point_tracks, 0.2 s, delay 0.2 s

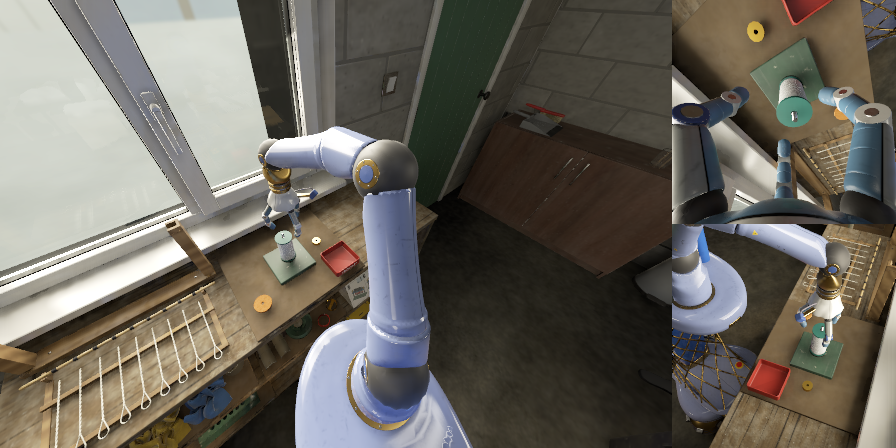R -155 -1 738, -1 68 73, -37 68 -63, 87, tips 0 -52 146, 45 26 147, -44 26 146. Base. Camera 743, 0 -68 -73
0: (281.6, 194.7, 0.650)
1: (295.7, 212.3, 0.771)
2: (279.1, 234.4, 0.704)
3: (0.000, -0.052, 0.146)
4: (0.045, 0.026, 0.147)
5: (-0.044, 0.026, 0.146)
base: (0.000, 0.000, 0.000)

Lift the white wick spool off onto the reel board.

0: (272.1, 196.8, 0.630)
1: (288.8, 214.9, 0.751)
2: (269.5, 237.4, 0.684)
4: (0.044, 0.026, 0.147)
5: (-0.044, 0.025, 0.146)
